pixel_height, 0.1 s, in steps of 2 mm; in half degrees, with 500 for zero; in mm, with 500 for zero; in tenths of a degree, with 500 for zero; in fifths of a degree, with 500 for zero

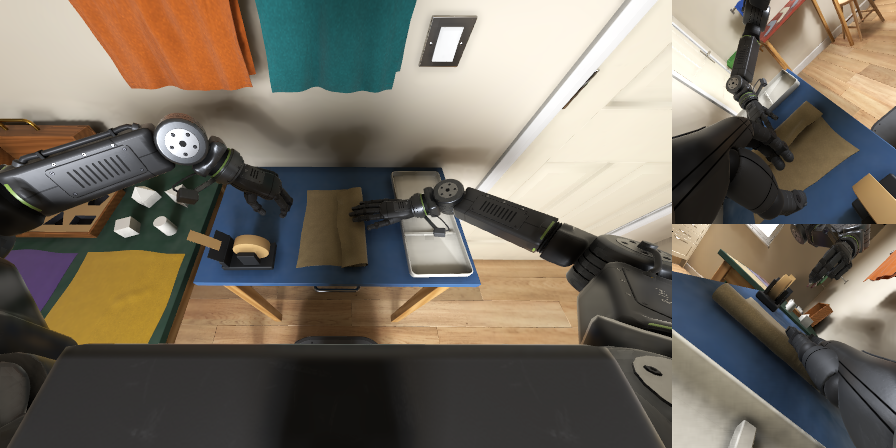R 117 552 332, -39 92 0, -92 -39 2, 25, tips 47 87 62, 22 121 81, 4 129 85, -14 122 81, -34 103 72. L -139 400 281, 0 100 0, -100 0 0, 30, tips 12 -18 105, 20 -61 105, 5 -61 105, -8 -33 55, -18 -33 50. Base. Head 0 58. Camera 1337, 0 85 53, 100 0 0

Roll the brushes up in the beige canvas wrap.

R376224398500500500499t500500500i500499500m500499501r500499500l500501498 L271210469500500500501t500500500i500500500m500500500l500500500 B500500500
